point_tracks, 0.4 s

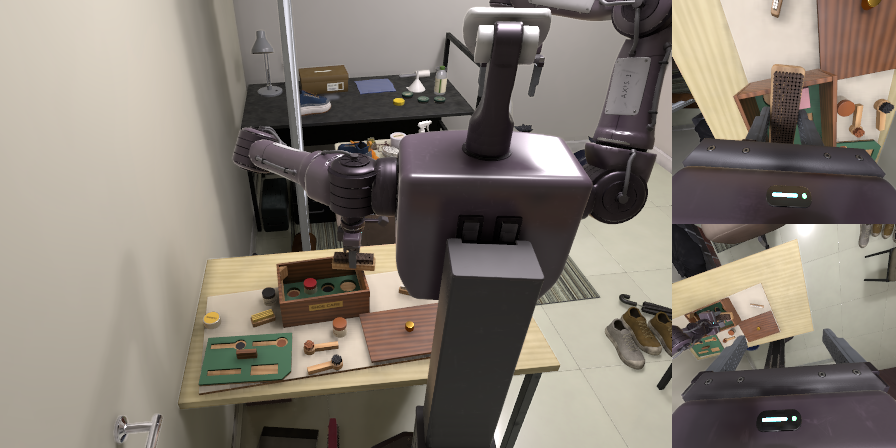R 419 -328 1123, 4 80 59, 99 3 -10, 110. L 53 106 1382, 4 80 60, -13 60 -79, 39. Base. Camera 1878, -3 -80 -60
0: (514.9, 39.0, 1.052)
1: (478.2, 89.8, 1.130)
2: (532.7, 89.8, 1.117)
10: (352.0, 226.5, 1.311)
11: (351.6, 264.6, 1.359)
12: (353.5, 251.8, 1.406)
base: (0.000, 0.000, 0.000)

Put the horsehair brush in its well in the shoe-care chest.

0: (514.9, 38.9, 1.051)
1: (478.2, 89.7, 1.129)
2: (532.7, 89.8, 1.116)
10: (325.9, 244.5, 1.302)
11: (327.8, 281.0, 1.354)
12: (327.4, 269.8, 1.393)
